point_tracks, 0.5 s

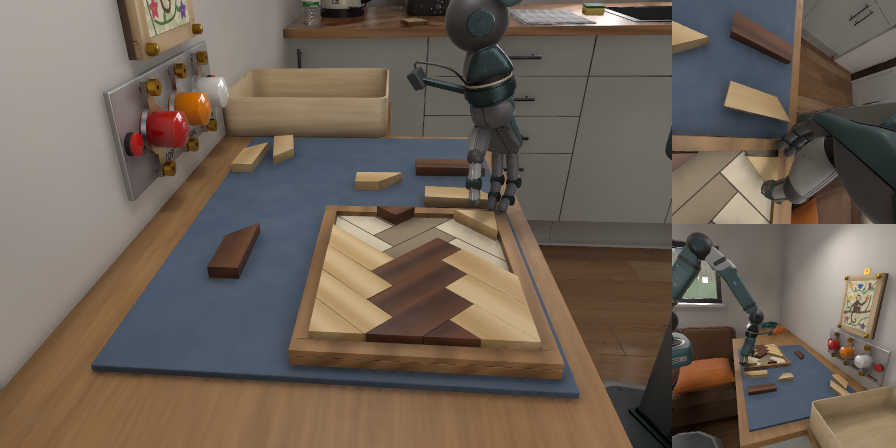R 211 -35 724, -15 99 0, 70 10 71, 47, tips 15 15 124, 24 78 125, 6 78 125. Base. Camera 382, -2 -88 -48
0: (498.6, 112.8, 0.724)
1: (473.5, 194.5, 0.701)
2: (497.5, 201.1, 0.748)
3: (0.015, 0.015, 0.124)
4: (0.024, 0.078, 0.125)
5: (0.006, 0.078, 0.125)
base: (0.000, 0.000, 0.000)

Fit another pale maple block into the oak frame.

0: (486.4, 105.8, 0.701)
1: (472.4, 196.4, 0.694)
2: (507.8, 192.9, 0.727)
3: (0.016, 0.015, 0.124)
4: (0.024, 0.077, 0.125)
